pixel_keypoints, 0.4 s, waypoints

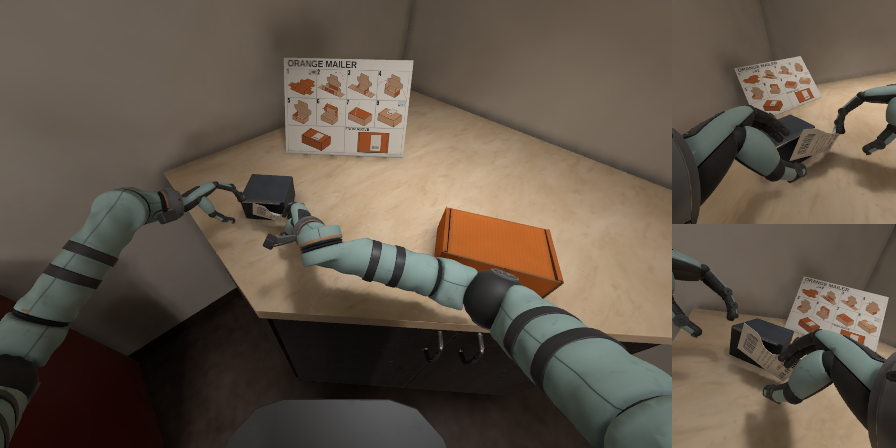R -121 2 619, -54 31 78, 9 -90 42, 37, tips 12 14 104, 18 65 105, 3 64 105. L -235 -36 608, 65 44 62, -23 89 -39, 44, tips 12 -11 105, 18 -68 105, 3 -68 106. Base. Head 0 45. Camera 534, 0 -67 -74

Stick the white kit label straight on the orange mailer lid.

R472472500446514503451486498t500500500i501501500m500500500 L360406466399474488412439484t500500500i500500500m500500500 B500500500
